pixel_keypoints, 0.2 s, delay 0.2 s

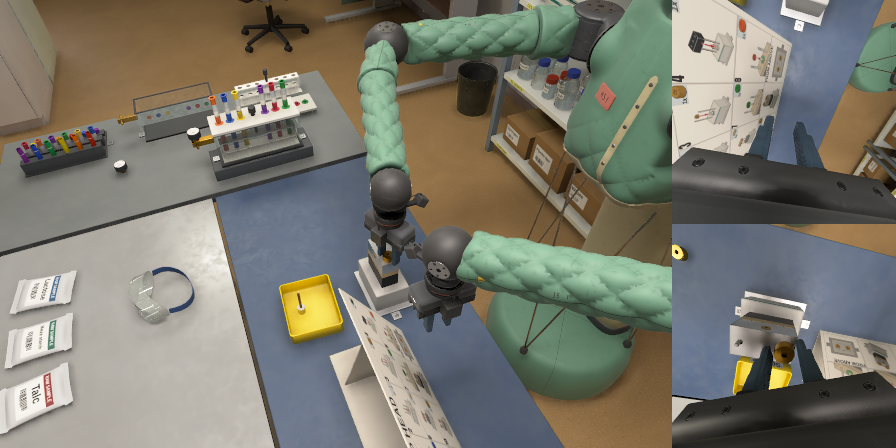R 123 72 1140, 6 68 73, 69 50 -52, 33. L 196 189 941, 6 68 73, 94 -28 18, 29. Camera 1863, -6 -68 -73

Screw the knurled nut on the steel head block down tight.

R552491499540540494562549504 L606589499611638499588650499
